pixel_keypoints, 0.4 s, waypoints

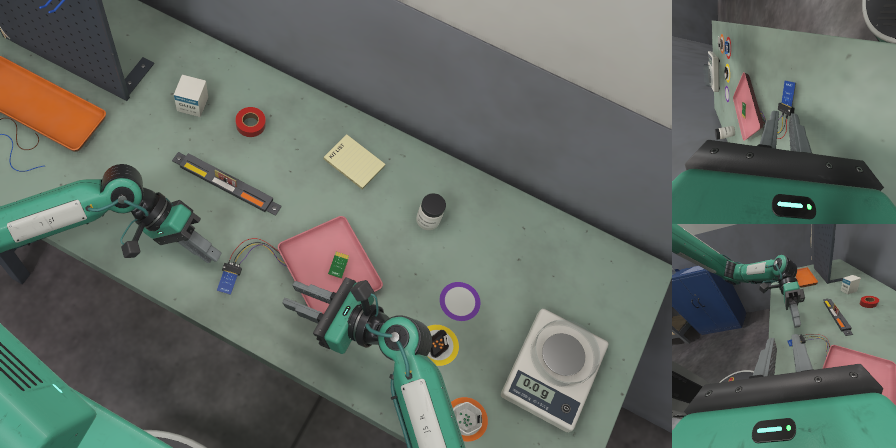R -68 121 1392, -85 -29 45, 48 -78 40, 24. L -237 58 1559, 68 58 46, -63 12 77, 16. Camera 1494, 6 -42 -91

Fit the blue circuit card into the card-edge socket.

R520642500 L297470450344533451356526452
